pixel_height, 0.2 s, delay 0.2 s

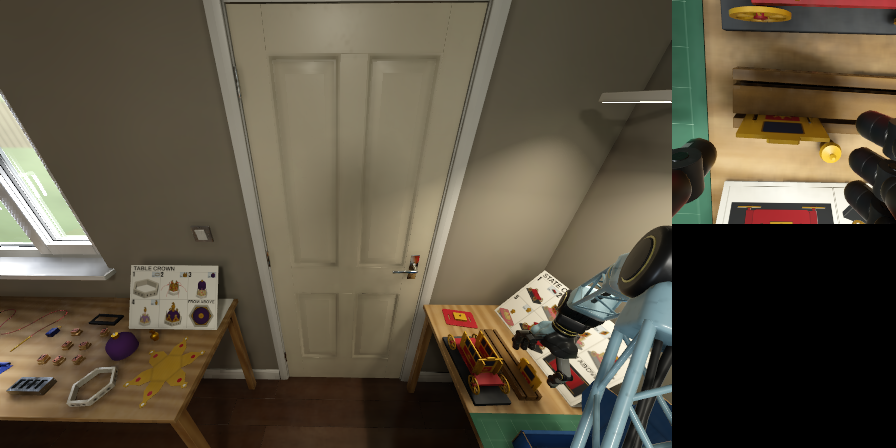R 719 808 474, -2 100 2, 0 -2 100, 101, tips 0 -64 176, 30 61 178, 0 61 178, -30 61 178. Base. Camera 941, 0 47 88, 100 0 0

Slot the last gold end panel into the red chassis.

R536362122500501500501t500500500i500500500m500500500r500500500 B500500500
